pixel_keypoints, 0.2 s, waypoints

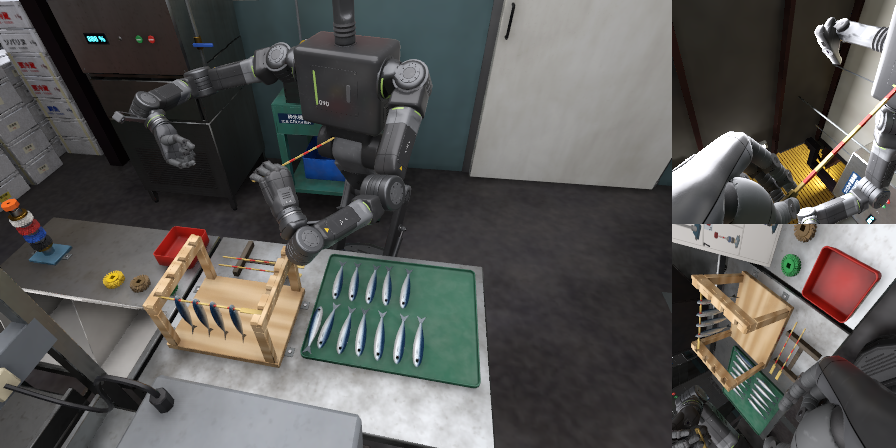R -406 -194 1080, 88 24 -41, -8 93 37, 16, tips 15 25 124, 15 69 125, 7 43 74, -10 40 66, -22 39 59. L -168 -123 950, -57 -39 72, 0 88 48, 0, tips 16 -39 124, 22 -54 125, 4 -51 125, -12 -47 122, -28 -49 109. Base. Camera 876, -7 -73 -68

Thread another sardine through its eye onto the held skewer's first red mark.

R325385500355388502355403499t500500500i500500500m500500500r500500500l500500500 L455448500431430500431418500t499486495i499509496m500504498r500502499l500500500 B497511499
